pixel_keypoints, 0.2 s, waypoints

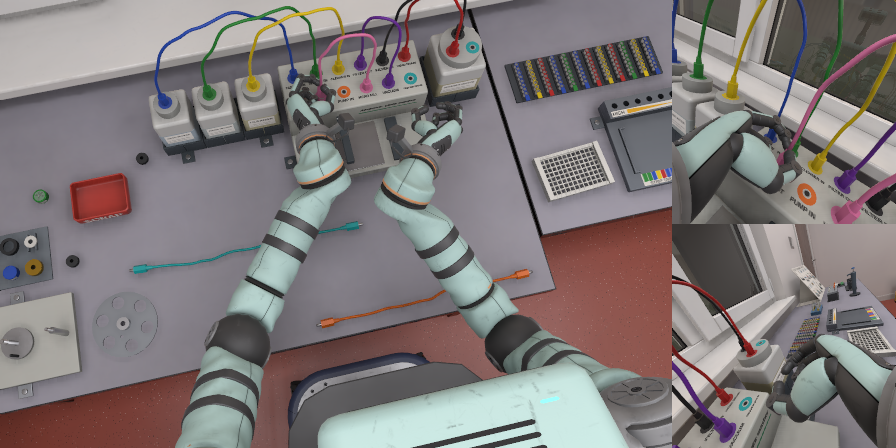R 159 -200 1015, -21 -73 65, 98 -20 9, 5, tips 15 27 90, 15 52 92, 6 36 62. L -24 -241 1054, 45 -64 62, 87 47 -15, 0, tips 19 -32 90, 22 -46 92, 6 -38 52. Base. Camera 1801, 0 -26 -97

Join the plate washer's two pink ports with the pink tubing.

R617390500587323500598320500t500500500i500500500m500500500 L451350505490299505480292505t497491496i496508495m500500500 B500500500
